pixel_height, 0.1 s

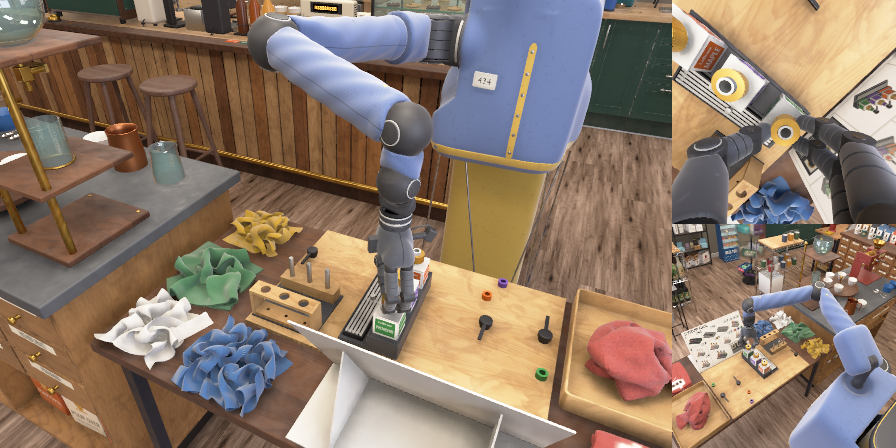R 103 659 709, -1 100 -3, 21 -3 -98, 27, tips 0 -26 176, 15 25 178, -15 21 178. Base. Camera 803, -1 56 83, 100 1 0

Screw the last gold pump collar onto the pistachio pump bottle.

R390295144500548499485t500511496i500490497m500494498 B500500500
